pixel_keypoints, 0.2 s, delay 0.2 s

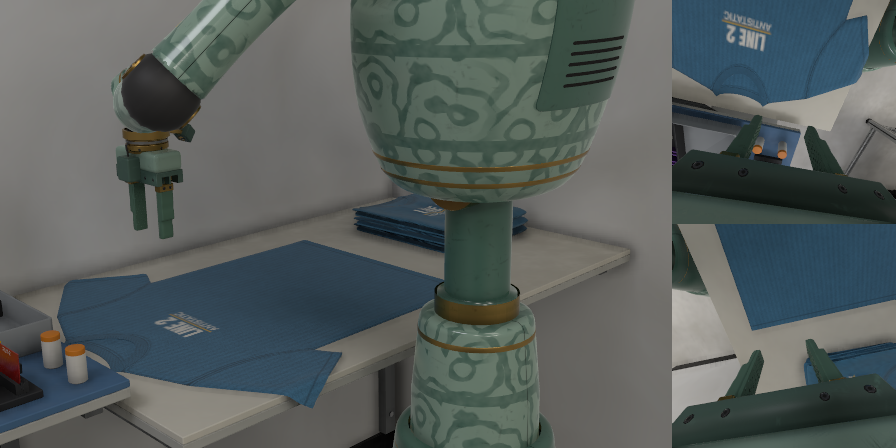R 161 -119 1817, 2 96 27, -70 -18 70, 60. L -280 3 1408, 2 96 27, 69 18 -70, 60. Base. Camera 614, -2 -96 -27

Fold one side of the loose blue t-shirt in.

R580348506595441506565432506 L314423507334545507305529507 B500500500
